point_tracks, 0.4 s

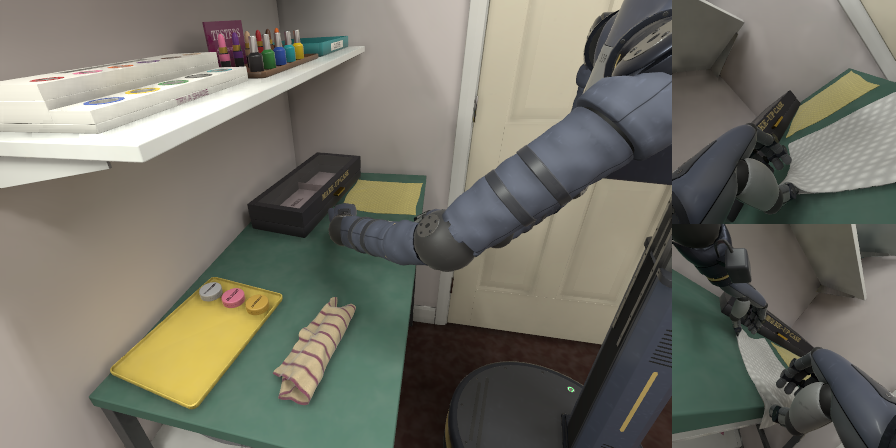R 229 41 975, -30 52 80, -54 -78 31, 22, tips 15 28 125, 21 65 125, 4 65 126, -12 65 121, -28 66 109. L 39 15 1041, 4 48 88, 3 88 -48, 23, tips 15 -28 124, 21 -65 125, 4 -65 125, -13 -64 122, -27 -66 109. Base. Camera 1021, -6 -86 -50
0: (442.8, 214.3, 0.879)
1: (423.9, 244.0, 0.969)
2: (414.5, 231.8, 0.982)
3: (0.015, 0.028, 0.125)
4: (0.021, 0.065, 0.125)
5: (0.004, 0.065, 0.126)
6: (-0.012, 0.065, 0.121)
7: (-0.028, 0.066, 0.109)
10: (348.0, 206.8, 0.936)
11: (348.9, 234.7, 1.031)
12: (348.1, 221.7, 1.051)
13: (0.015, -0.028, 0.124)
14: (0.021, -0.065, 0.125)
15: (0.004, -0.065, 0.125)
16: (-0.013, -0.064, 0.122)
17: (-0.027, -0.066, 0.109)
base: (0.000, 0.000, 0.000)

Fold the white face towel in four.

0: (453.0, 218.1, 0.861)
1: (430.7, 247.5, 0.951)
2: (420.9, 235.8, 0.961)
3: (0.015, 0.029, 0.125)
4: (0.021, 0.065, 0.126)
6: (-0.013, 0.065, 0.122)
10: (346.6, 209.4, 0.907)
11: (347.9, 238.7, 0.999)
12: (347.2, 226.1, 1.020)
13: (0.015, -0.029, 0.124)
16: (-0.013, -0.065, 0.122)
17: (-0.028, -0.067, 0.109)
